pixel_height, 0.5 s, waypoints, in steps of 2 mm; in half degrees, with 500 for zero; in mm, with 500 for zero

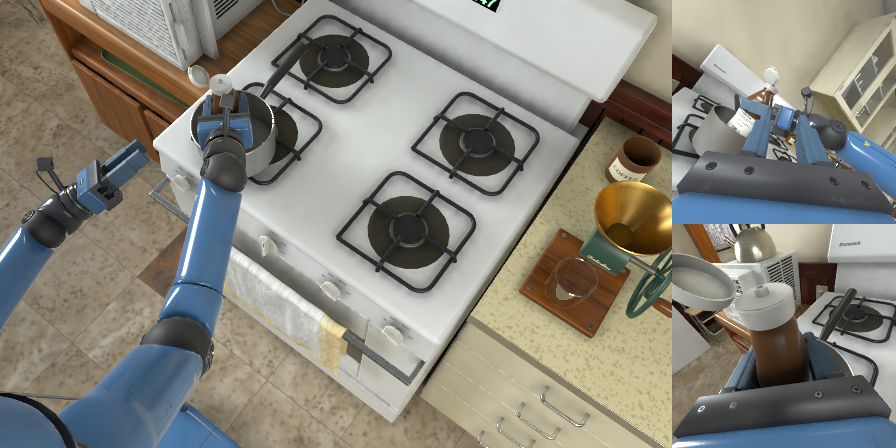R -199 943 758, -10 31 94, 99 0 11, 55. L -343 915 618, 79 -35 51, 34 -46 -82, 34. Camera 2029, 1 89 46, 100 -2 0

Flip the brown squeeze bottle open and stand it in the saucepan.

R227109531500499500531 L137153557
